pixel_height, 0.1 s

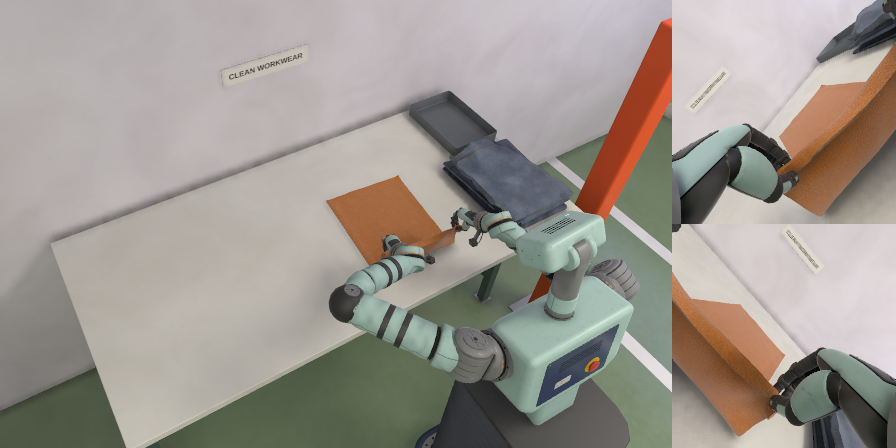R 427 1433 1265, -14 96 24, -50 -27 82, 0, tips 14 36 102, 18 49 105, 4 47 104. L 205 1434 1154, -8 96 26, 32 27 -91, 2, tips 14 -36 102, 17 -50 104, 4 -50 104. Base. Camera 1554, 2 75 66, 100 -3 0

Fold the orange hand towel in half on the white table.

R454218137500500500499t501511495i499489495m500496498 L386244138501500501498t501490496i500510497m499505498 B500500500
